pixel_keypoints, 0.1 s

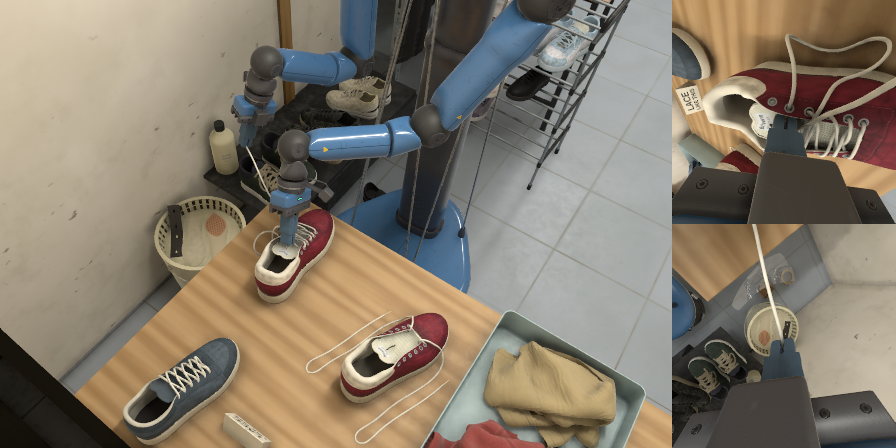R -229 -211 1469, -32 70 63, -80 16 -58, 3. L -114 34 1372, -10 92 38, 54 -27 79, 2. Base. Camera 2039, 2 -59 -81

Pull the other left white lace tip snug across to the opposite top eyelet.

R420315500412374498406375501 L451447503454518497449521501 B500500500
